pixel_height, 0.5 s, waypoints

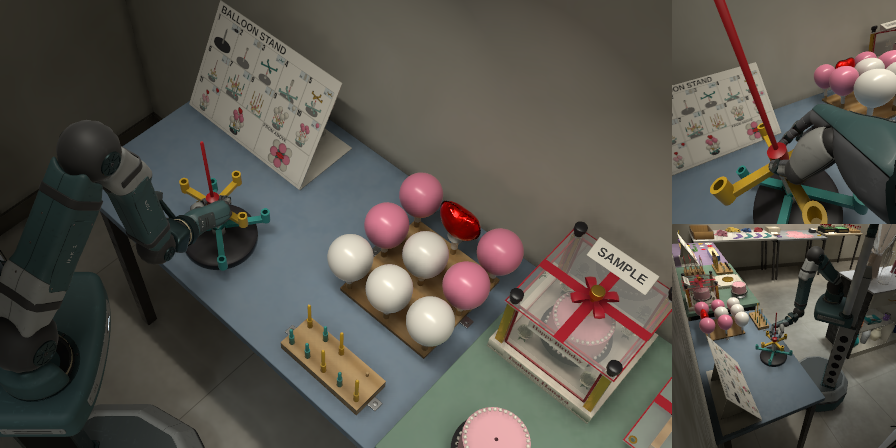R -265 1438 1084, -14 58 80, 99 0 17, 10, tips 14 30 123, 16 66 125, 7 45 63. Base. Camera 1597, 1 82 58, 100 -1 0

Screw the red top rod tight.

R212200158511504502490t508535484i506462481m500500500 B500500500
